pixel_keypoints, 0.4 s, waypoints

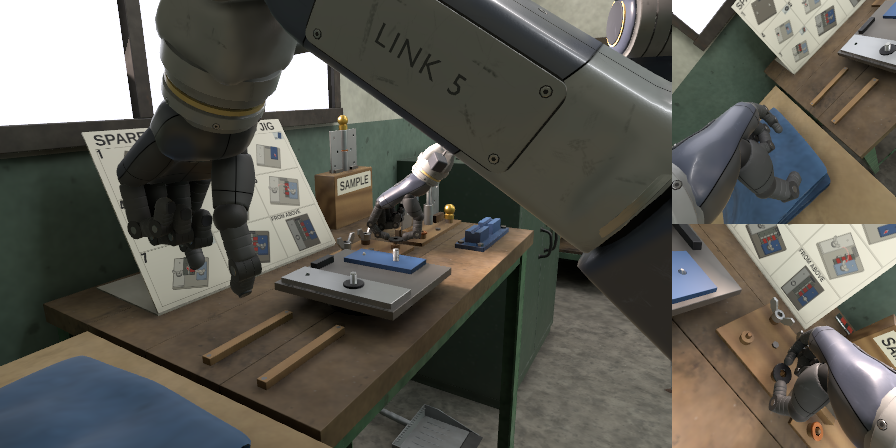R 119 35 942, 4 97 25, -96 -3 27, 14, tips 17 26 107, 17 65 108, 6 44 69, -10 40 61, -21 39 55. L -92 37 363, 4 97 25, 64 17 -75, 41, tips 15 -9 117, 15 -85 118, 6 -44 74, -10 -40 66, -21 -39 59. Base. Camera 296, -4 -97 -25

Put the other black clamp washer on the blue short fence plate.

R558411422563508425553507423t500506497i501491496m500500496r500500497l500500498 L364333500400585500364556500t500500500i500500500m500500500r500500499l500500500 B500500500
